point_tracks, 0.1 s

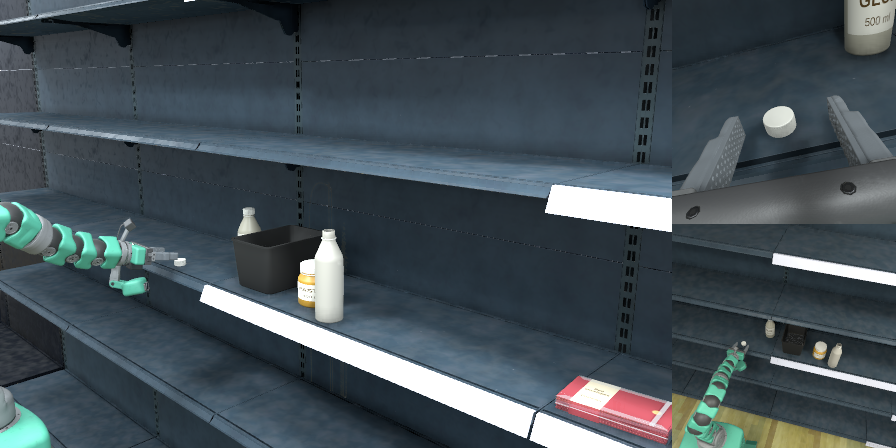R -490 86 1898, 73 5 68, 67 15 -73, 71. Camera 541, 0 -98 -22
0: (126.5, 251.9, 1.816)
1: (158.4, 249.9, 1.931)
2: (173.4, 255.6, 1.865)

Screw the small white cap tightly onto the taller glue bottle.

0: (131.3, 255.4, 1.833)
1: (163.6, 253.7, 1.943)
2: (176.4, 258.5, 1.888)
